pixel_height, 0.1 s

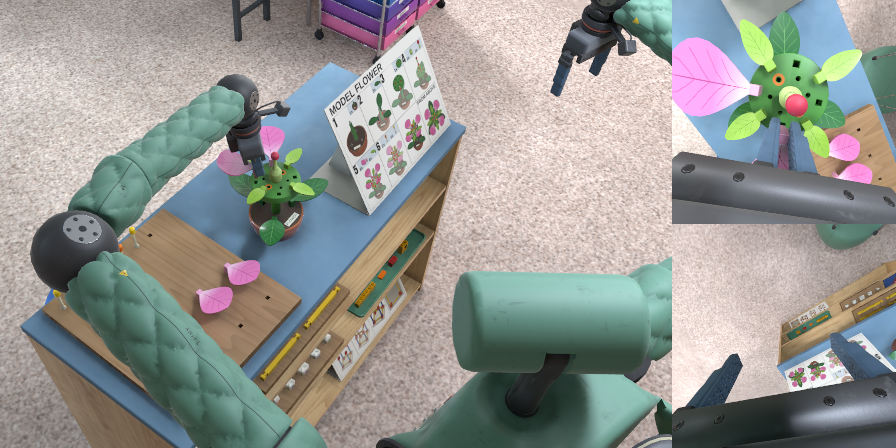R 536 864 1117, 0 100 0, -80 0 -60, 110. L -112 1091 1054, 17 98 4, 22 0 -98, 12. Camera 1293, 4 77 64, 100 -5 0

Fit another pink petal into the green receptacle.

R576078429 L258167200500500501488
